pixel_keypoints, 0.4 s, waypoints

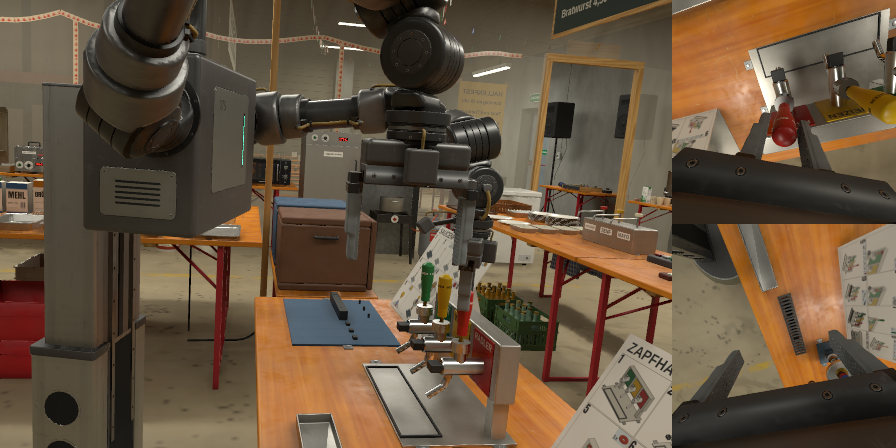R 78 30 634, -7 99 15, 99 5 9, 110. L 233 139 1029, -6 99 15, 33 -12 94, 36. Base. Camera 1287, 7 -99 -15

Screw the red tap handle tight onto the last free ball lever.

R578376501511533501625543501 L634515500629608493626617507 B500500499
